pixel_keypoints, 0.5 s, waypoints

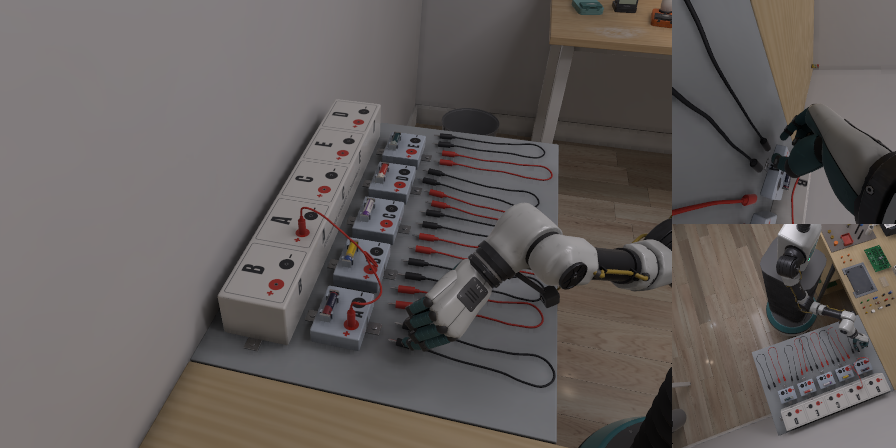R 117 163 937, -65 39 65, -37 59 -72, 13, tips 15 27 124, 15 66 125, 7 43 74, -10 40 66, -21 39 60. Base. Camera 1576, -2 -78 -63

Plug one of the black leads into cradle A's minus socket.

R637622502578648500572668503t500500500i500500500m500500500r500500500l500500499 B500500500
